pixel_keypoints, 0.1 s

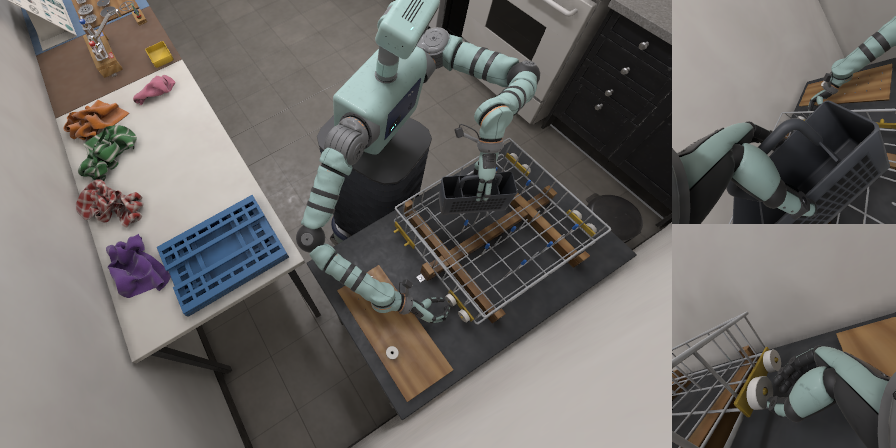R 338 253 1174, 86 -27 44, 43 85 -32, 14, tips 13 26 104, 20 53 105, 6 52 105. L 407 -110 1071, 9 44 89, -2 -90 44, 72, tips 13 3 105, 20 -84 106, 6 -81 105. Base. Camera 2101, -10 -44 -89

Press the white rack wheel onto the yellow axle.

R578639501603608502611627499t500499500i500500500m500500501 L652405500638424497643458503t500482501i499505501m500508500 B500500500
